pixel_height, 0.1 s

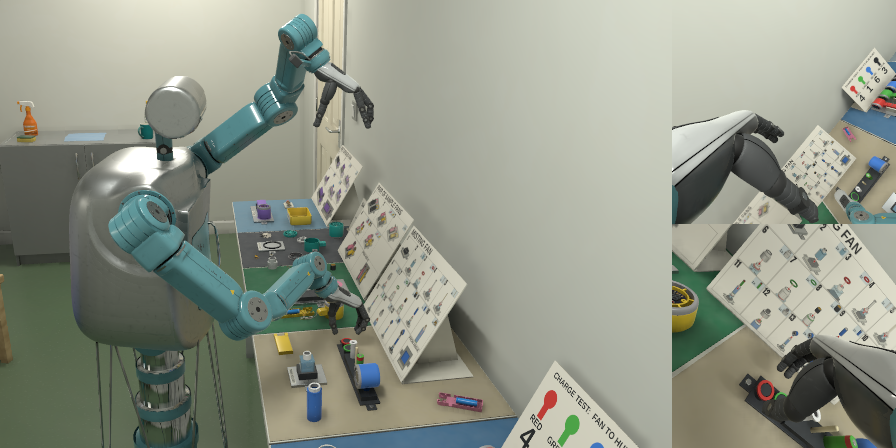R 45 860 1571, 0 100 0, 98 0 19, 46, tips 15 16 125, 24 77 125, 6 77 126. L 21 284 1501, 0 100 0, -100 0 0, 96, tips 15 12 123, 21 -106 124, 4 -106 125. Base. Camera 920, 1 34 94, 100 -2 0

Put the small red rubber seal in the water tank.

R346328058500500500501t500500500i500501500m500500500 L342122636
